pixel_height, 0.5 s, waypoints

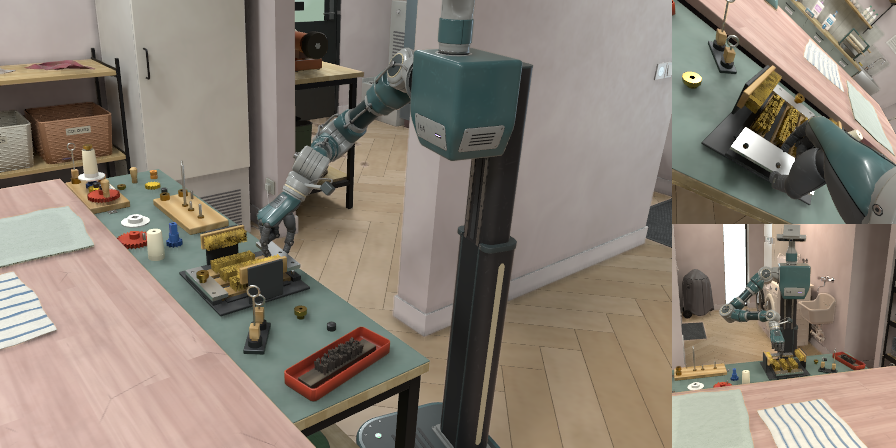R -128 668 1382, -1 100 -1, -82 -1 -57, 21, tips 15 22 124, 15 69 125, 7 45 63, -10 43 56, -22 41 51. Camera 728, 1 40 92, 100 -2 0

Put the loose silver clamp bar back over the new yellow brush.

R276254048500500500485t501511498i501489497m500500500r500499500l501499500
